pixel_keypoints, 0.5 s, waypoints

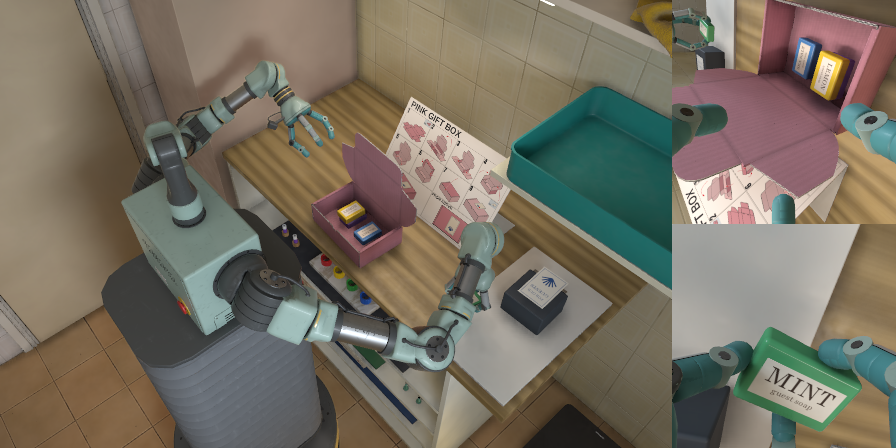R 342 190 1530, 5 65 75, -44 -66 60, 51, tips 0 -31 146, 30 17 146, -31 17 146. L -51 -233 1735, 59 80 8, -72 48 49, 85, tips 0 50 146, 43 -25 146, -44 -26 147. Base. Camera 2191, -5 -65 -76

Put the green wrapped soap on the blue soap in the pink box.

R580509544576564545578539539t500509497i486493495m516494495 L487305506498372492528334508i500500500m500500500 B500500500
